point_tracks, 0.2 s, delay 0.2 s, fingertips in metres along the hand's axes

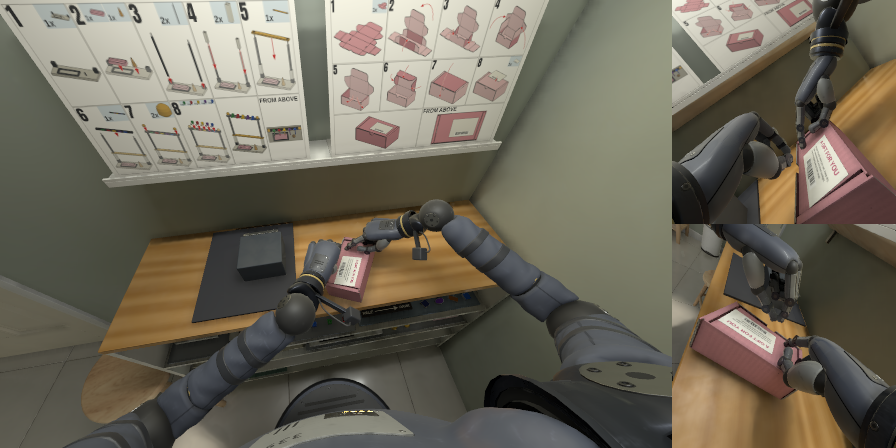R 99 82 657, -12 64 76, -94 -32 11, 0, tips 33 79 94, 29 113 120, 5 40 64, -9 38 59, -22 38 55. L 1 84 606, 19 8 98, -24 97 -4, 0, tips 15 -42 123, 17 -54 124, 7 -44 67, -10 -40 59, -21 -40 54. Base. Head -9 49. Camera 1422, 0 -66 -75
0: (380.1, 225.4, 0.566)
1: (372.0, 252.3, 0.656)
2: (365.5, 250.0, 0.658)
3 thumb: (0.033, 0.079, 0.094)
4 index: (0.029, 0.113, 0.120)
5 middle: (0.005, 0.040, 0.064)
6 ring: (-0.009, 0.038, 0.059)
7 little: (-0.022, 0.038, 0.055)
10: (325.3, 257.2, 0.489)
11: (334.5, 257.8, 0.606)
12: (336.3, 250.6, 0.607)
13 thumb: (0.015, -0.042, 0.123)
14 index: (0.017, -0.054, 0.124)
15 middle: (0.007, -0.044, 0.067)
16 ring: (-0.010, -0.040, 0.059)
17 little: (-0.021, -0.040, 0.054)
base: (0.000, 0.000, 0.000)
head: (-0.152, 0.852)

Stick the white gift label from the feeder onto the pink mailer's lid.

0: (376.7, 228.6, 0.577)
1: (371.7, 255.3, 0.666)
2: (365.2, 253.2, 0.669)
3 thumb: (0.033, 0.078, 0.095)
4 index: (0.026, 0.112, 0.121)
10: (326.1, 258.6, 0.505)
11: (335.0, 258.9, 0.623)
12: (336.7, 251.9, 0.623)
13 thumb: (0.017, -0.056, 0.118)
14 index: (0.019, -0.040, 0.119)
15 middle: (0.007, -0.045, 0.067)
16 ring: (-0.010, -0.041, 0.059)
17 little: (-0.021, -0.041, 0.054)
head: (-0.150, 0.850)
